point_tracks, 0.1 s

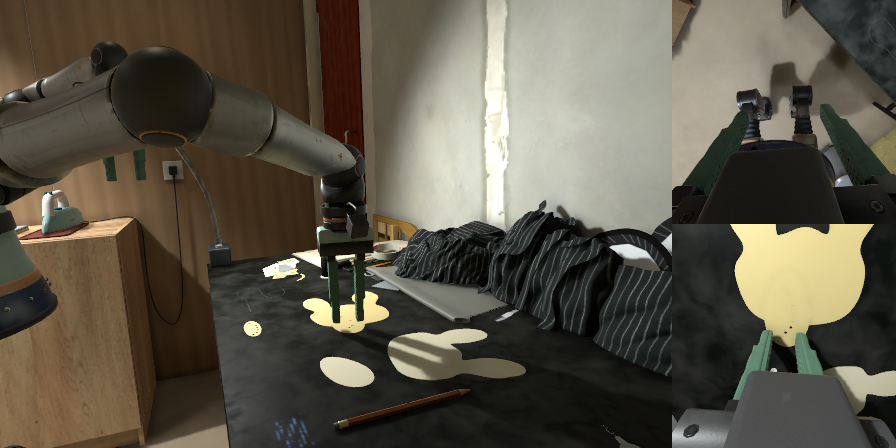R 18 140 652, 4 99 16, 99 -6 11, 25. L -435 -101 862, 5 99 16, 90 2 -44, 80. Camera 266, -5 -99 -16
0: (343.8, 237.3, 0.633)
1: (332.5, 313.7, 0.649)
2: (361.0, 311.2, 0.655)
10: (117.1, 114.4, 0.843)
11: (141.4, 173.3, 0.839)
12: (108.9, 174.6, 0.884)

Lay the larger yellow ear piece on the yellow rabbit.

0: (344.5, 240.5, 0.633)
1: (333.3, 316.7, 0.650)
2: (361.8, 314.2, 0.655)
